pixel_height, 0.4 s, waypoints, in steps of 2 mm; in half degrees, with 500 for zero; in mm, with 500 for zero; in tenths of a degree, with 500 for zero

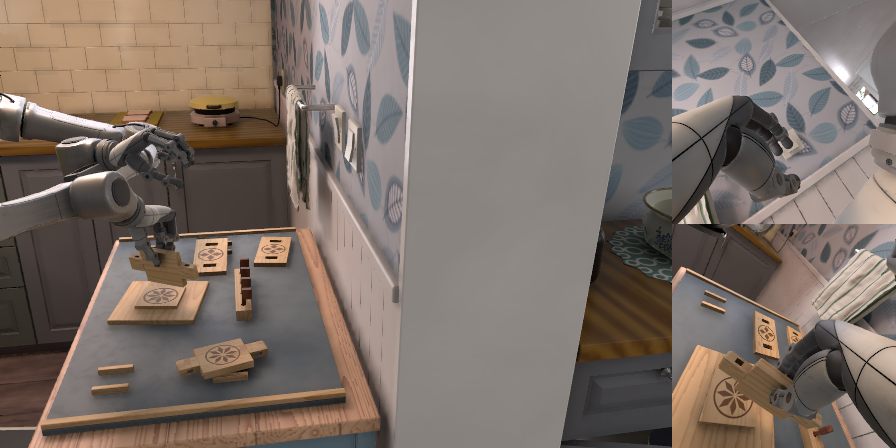R -356 506 1101, 11 98 18, 31 -20 93, 9, tips 16 36 134, 25 61 135, 7 60 136, -11 46 60. L -300 328 1103, 85 50 -19, -49 87 11, 34, tips 14 -26 134, 25 -76 135, 7 -76 135, -11 -43 72. Base. Camera 1467, 0 37 93, 100 0 0

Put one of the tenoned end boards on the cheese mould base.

R150272466479464508491t501520493i499491497m499489495r500499500 L179172569499501496501t500500500i500500500m500500500r500500499 B500500500
